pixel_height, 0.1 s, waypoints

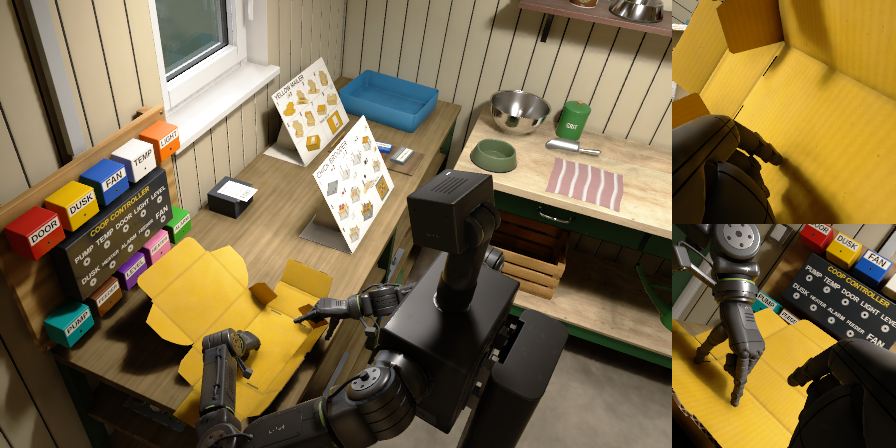R 8 1124 923, -53 84 -9, -84 -53 9, 60, tips 13 -10 103, 13 87 104, 5 37 62, -9 34 55, -18 33 50. L -159 1198 875, -15 98 11, -54 1 -84, 56, tips 12 9 103, 13 -84 105, 5 -37 63, -9 -34 56, -18 -33 50. Base. Camera 1210, 4 64 77, 100 -6 0

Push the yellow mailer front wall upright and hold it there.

R303328072499501489499t500500500i500502500m500500500r500500500l500499500 L245361002498500500486t504498500i503507501m500500499r500501500l500500499 B500500501
